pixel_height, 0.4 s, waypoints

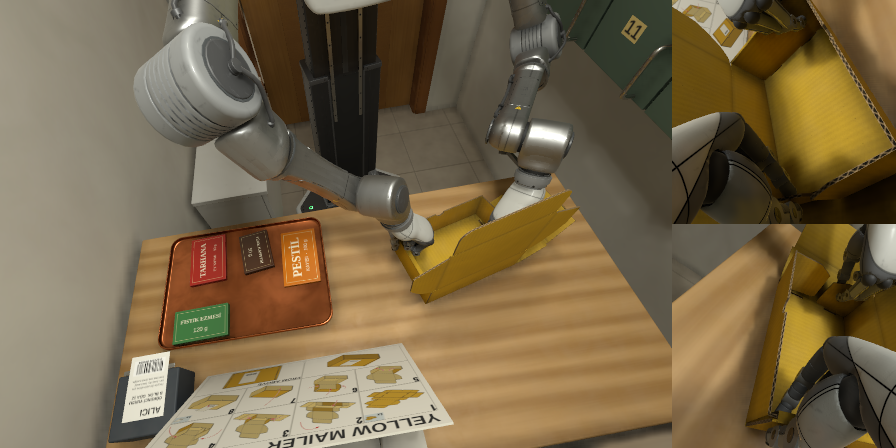R 106 705 366, -25 97 -2, 97 25 5, 0, tips 17 39 134, 18 60 132, 7 49 66, -11 47 59. L 353 693 377, 36 93 -12, 72 -20 67, 0, tips 17 -38 133, 19 -59 135, 7 -48 68, -11 -47 60. Base. Camera 751, -6 85 52, 100 7 0

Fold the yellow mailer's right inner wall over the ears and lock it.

R398246039502502500500t503523491i501494498m500499503r500499500 L507235058500500500514t499509501i497486500m500501510r501502509 B500500500
